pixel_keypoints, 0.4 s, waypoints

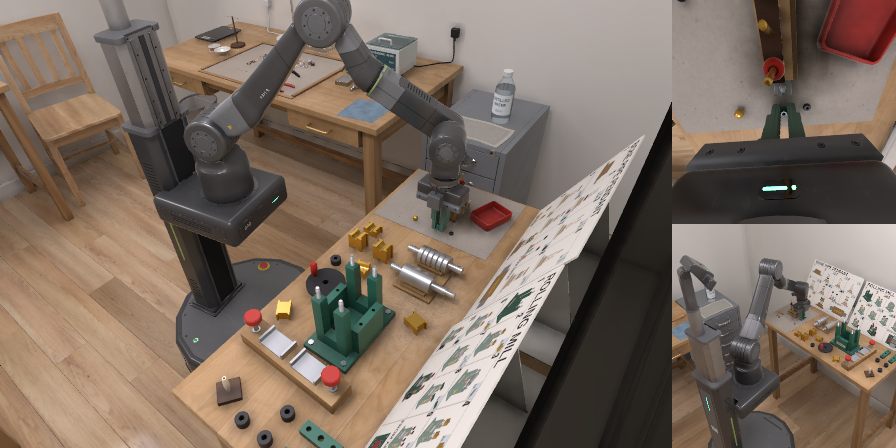R 252 2 1119, 6 76 64, 78 36 -51, 10. Base. Camera 753, -7 -76 -64

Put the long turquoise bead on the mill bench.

R606440500594494502609504497 B500500500
